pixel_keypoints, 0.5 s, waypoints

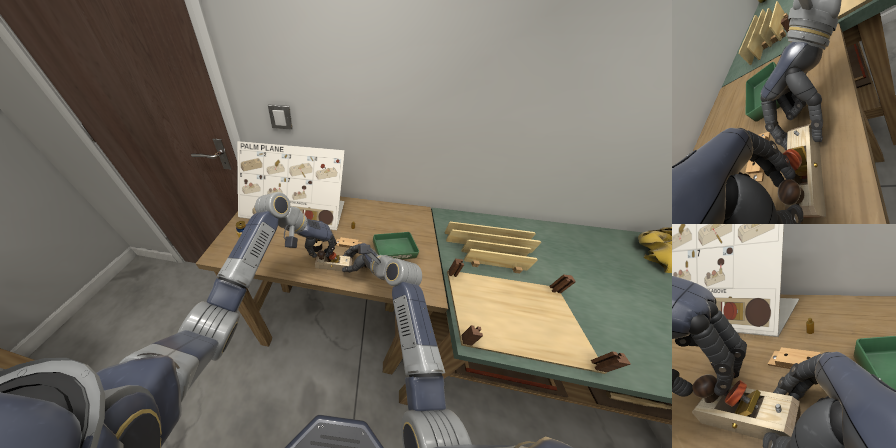R 36 130 743, -66 45 60, 18 -68 71, 32, tips 15 23 124, 25 70 125, 6 70 125, -10 43 56, -22 42 51. L -49 94 726, -1 73 69, -96 19 -21, 25, tips 15 -26 124, 23 -67 125, 7 -67 125, -10 -42 56, -22 -42 51. Base. Head 6 43. Camera 626, 0 -73 -68

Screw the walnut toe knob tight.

R537537503508564509511551495t504534488i498483495m499485494r500499500l500500500 L482501499482551478487532519t500501500i500499500m500500500r500502508l501502506 B500500500 E500500
